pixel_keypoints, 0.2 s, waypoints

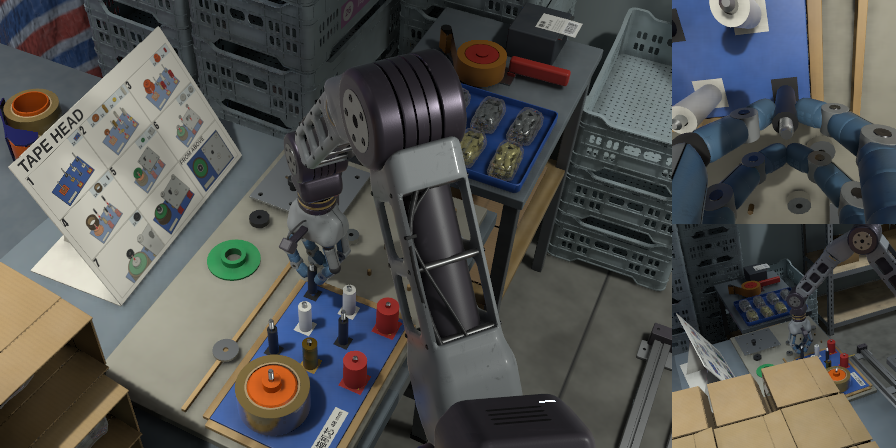R -28 70 1443, 0 69 72, -85 -38 37, 10, tips 18 -12 147, 18 15 146, -18 7 146, -18 -4 146. Base. Camera 1169, 0 -69 -72

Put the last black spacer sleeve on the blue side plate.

R482492504487570505478564503t500507497i500490496m500492496r500509496 B500500500
